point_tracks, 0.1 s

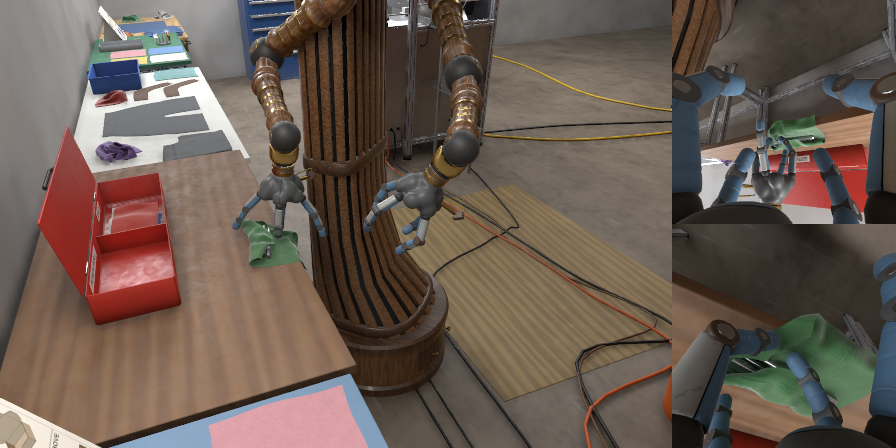R -162 17 1427, -11 86 50, 0 51 -86, 18, tips 0 -20 175, 123 0 173, 0 18 176, -123 0 174. L 137 10 1288, -52 64 56, 38 76 -53, 119, tips 0 70 179, 70 0 179, 0 -69 179, -69 0 179. Base. Camera 1599, -3 -86 -51
0: (280.6, 191.5, 1.367)
1: (279.1, 225.4, 1.444)
2: (277.8, 232.3, 1.411)
3: (0.000, -0.020, 0.175)
4: (0.123, 0.000, 0.173)
5: (0.000, 0.018, 0.176)
6: (-0.123, 0.000, 0.174)
10: (416.4, 195.3, 1.221)
11: (400.0, 247.9, 1.251)
12: (376.7, 206.6, 1.325)
13: (0.000, 0.070, 0.179)
14: (0.070, 0.000, 0.179)
15: (0.000, -0.069, 0.179)
16: (-0.069, 0.000, 0.179)
base: (0.000, 0.000, 0.000)

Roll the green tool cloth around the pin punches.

0: (280.6, 191.8, 1.368)
1: (279.1, 225.8, 1.443)
2: (277.9, 232.3, 1.412)
3: (0.000, -0.019, 0.176)
4: (0.119, 0.000, 0.176)
5: (0.000, 0.015, 0.174)
6: (-0.119, 0.000, 0.176)
10: (416.5, 195.3, 1.221)
11: (400.1, 247.9, 1.251)
12: (376.7, 206.6, 1.325)
13: (0.000, 0.069, 0.179)
14: (0.069, 0.000, 0.179)
15: (0.000, -0.070, 0.179)
